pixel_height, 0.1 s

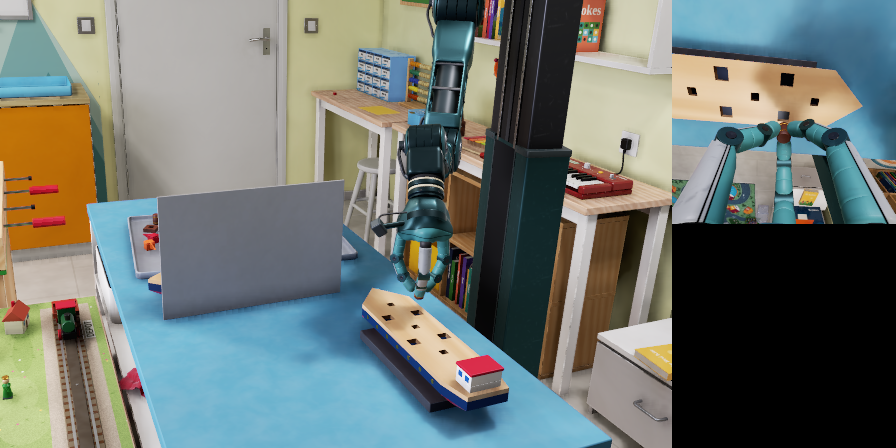R 160 510 1129, 0 100 1, 2 -1 100, 11, tips 0 -14 152, 11 7 152, -13 8 152. Base. Camera 624, 1 34 94, 100 -3 0

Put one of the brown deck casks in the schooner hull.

R417285113499499500489t500510495i487493493m513493493
